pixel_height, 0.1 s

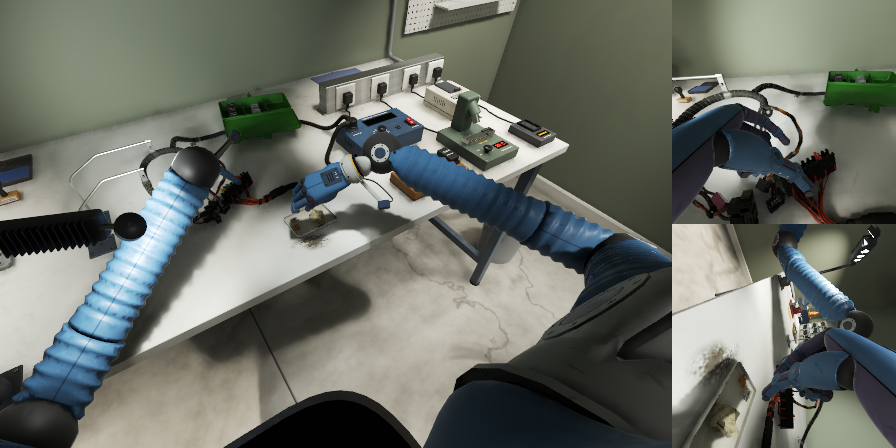R -76 564 604, -48 82 32, -79 -24 -56, 4, tips 17 28 144, 15 60 142, 6 33 78, -9 31 69. L -287 548 711, 27 79 55, 85 7 -52, 36, tips 15 -5 144, 15 -78 142, 6 -34 80, -8 -31 71. Camera 638, 0 72 70, 100 0 0

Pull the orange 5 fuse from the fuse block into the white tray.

R313195114500500500501t498498500i499498500m500501503r500500502 L224172112500500500501t499500500i500500500m500500500r500500500
